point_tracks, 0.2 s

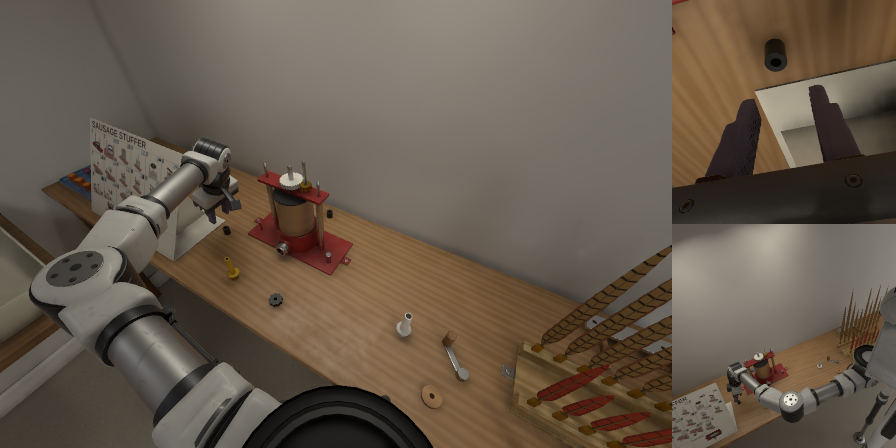R -338 -28 791, -26 56 78, -51 61 -61, 38. Base. Camera 618, 0 -71 -70
0: (214.8, 185.6, 0.697)
1: (225.6, 207.7, 0.808)
2: (210.1, 219.5, 0.773)
base: (0.000, 0.000, 0.000)

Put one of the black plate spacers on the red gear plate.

0: (217.1, 191.9, 0.711)
1: (227.5, 212.7, 0.822)
2: (212.4, 224.5, 0.787)
